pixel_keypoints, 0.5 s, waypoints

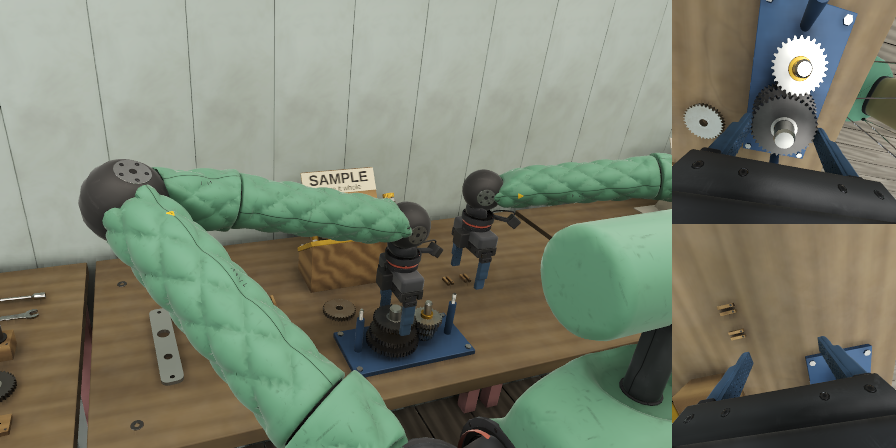R 304 111 1277, -6 88 47, 33 46 -83, 91. L 120 186 1125, -6 88 46, 33 46 -83, 84. Base. Camera 768, 6 -88 -47

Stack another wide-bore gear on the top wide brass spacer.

R638502500 L563568505567662509547622501 B500500500
